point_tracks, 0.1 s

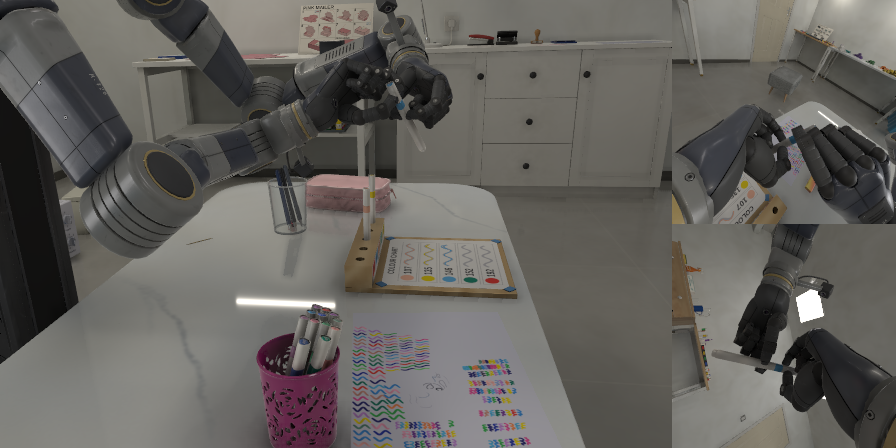R 96 -180 815, 90 14 -42, 29 -90 32, 0, tips 11 38 105, 19 56 108, 6 45 63, -10 43 56, -22 42 51. L 98 -152 839, -48 77 -42, -78 -17 60, 0, tips 14 -37 105, 18 -56 109, 7 -45 63, -10 -43 56, -22 -42 51. Base. Camera 404, -3 -94 -33
0: (327.1, 92.4, 0.866)
1: (400.3, 102.3, 0.812)
2: (403.9, 90.6, 0.818)
3: (0.011, 0.038, 0.105)
4: (0.019, 0.056, 0.108)
5: (0.006, 0.045, 0.063)
6: (-0.010, 0.043, 0.056)
7: (-0.022, 0.042, 0.051)
10: (435.6, 66.1, 0.889)
11: (396.2, 119.1, 0.845)
12: (407.9, 119.9, 0.833)
13: (0.014, -0.037, 0.105)
14: (0.018, -0.056, 0.109)
15: (0.007, -0.045, 0.063)
16: (-0.010, -0.043, 0.056)
17: (-0.022, -0.042, 0.051)
base: (0.000, 0.000, 0.000)

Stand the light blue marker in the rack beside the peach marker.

0: (328.2, 93.9, 0.867)
1: (401.0, 103.9, 0.812)
2: (405.0, 92.8, 0.820)
3: (0.021, 0.061, 0.089)
4: (0.025, 0.033, 0.090)
5: (0.006, 0.045, 0.064)
6: (-0.010, 0.043, 0.057)
7: (-0.021, 0.042, 0.051)
10: (433.8, 64.6, 0.887)
11: (394.5, 117.9, 0.843)
12: (406.4, 119.1, 0.832)
13: (0.021, -0.060, 0.089)
14: (0.025, -0.031, 0.088)
17: (-0.021, -0.042, 0.052)
